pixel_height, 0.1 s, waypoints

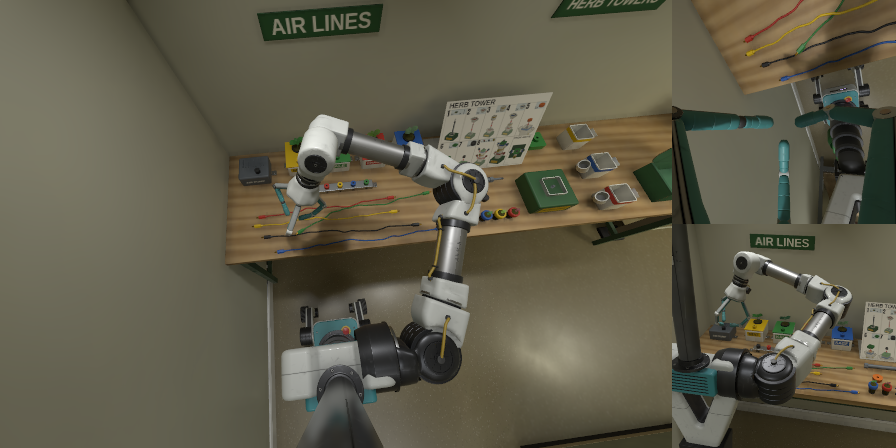R -137 706 272, -34 92 -20, 72 12 -68, 32, tips 0 -22 167, 20 11 167, -20 11 167. Base. Camera 988, 0 93 36, 100 0 0

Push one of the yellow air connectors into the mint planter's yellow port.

R301210278505533481501t500500500i500500500m500500500 B500500500
